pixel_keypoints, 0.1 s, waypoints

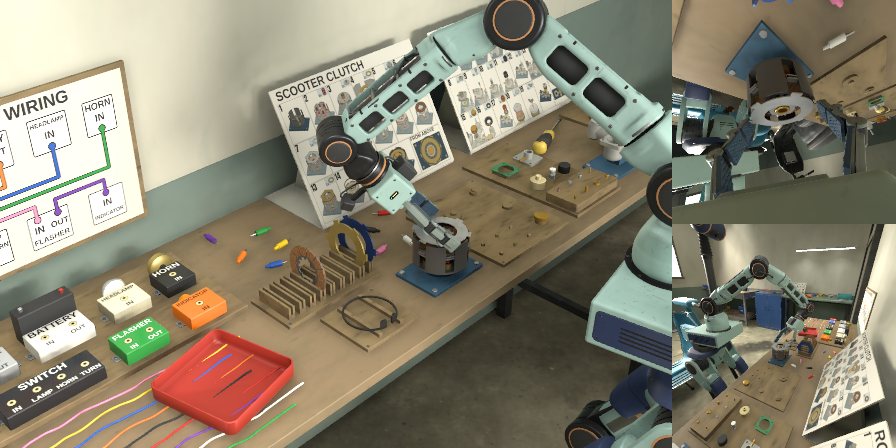R 194 4 1594, 69 51 51, -23 -52 82, 108. Base. Camera 1778, -2 -85 -53

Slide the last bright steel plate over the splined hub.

R561461505613538506592486503 B500500500
